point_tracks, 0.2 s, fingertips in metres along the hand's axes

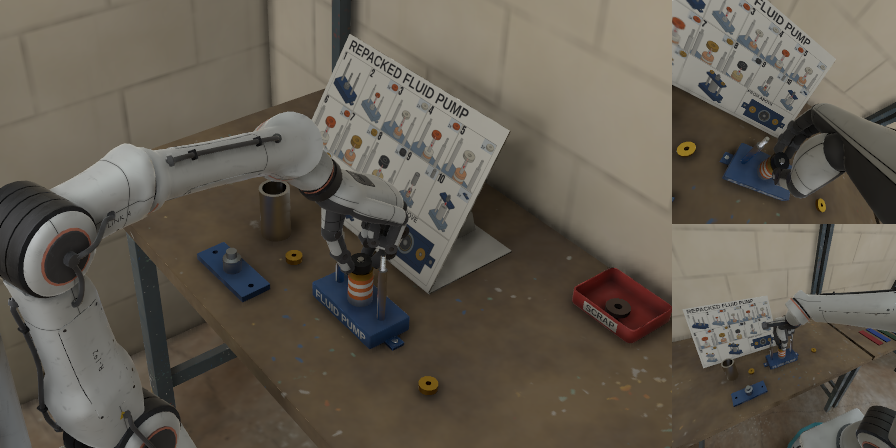R 38 51 1572, 0 79 61, 88 -29 38, 24, tips 17 42 176, 34 86 177, 8 88 177, -14 59 80, -31 59 73. Base. Camera 1104, 0 -80 -60
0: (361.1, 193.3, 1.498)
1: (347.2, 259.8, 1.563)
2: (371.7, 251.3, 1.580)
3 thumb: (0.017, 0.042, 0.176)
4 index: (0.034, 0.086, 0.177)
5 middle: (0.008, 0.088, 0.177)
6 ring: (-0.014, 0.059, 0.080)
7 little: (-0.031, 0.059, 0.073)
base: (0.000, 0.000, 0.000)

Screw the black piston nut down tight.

0: (361.0, 192.4, 1.499)
1: (350.6, 256.7, 1.568)
2: (368.4, 253.5, 1.575)
3 thumb: (0.027, 0.071, 0.167)
4 index: (0.031, 0.073, 0.173)
5 middle: (0.008, 0.074, 0.171)
6 ring: (-0.014, 0.061, 0.080)
7 little: (-0.030, 0.059, 0.073)
